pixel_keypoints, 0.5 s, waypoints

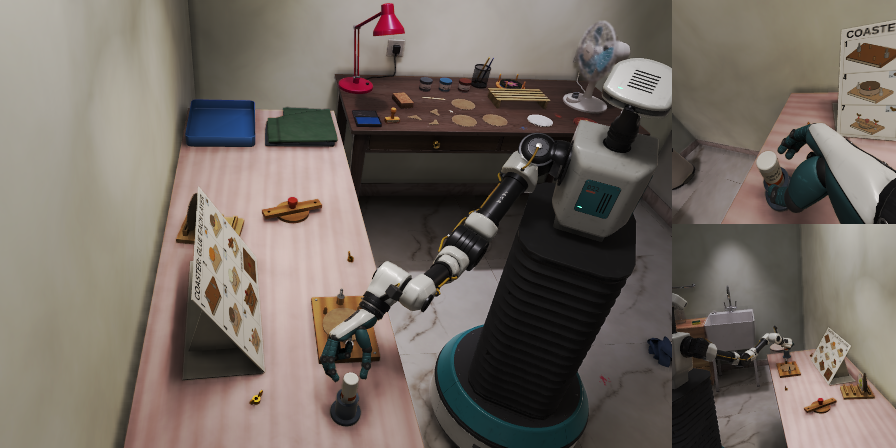R 28 320 1185, 4 99 -13, -99 2 -15, 45, tips 15 17 124, 24 77 126, 7 77 125, -10 40 66, -21 40 60. Base. Camera 1079, 8 -79 -61

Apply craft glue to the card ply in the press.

R511655497525739496500740498t500506500i499494500m500495500r500500500l500500500 B500500500
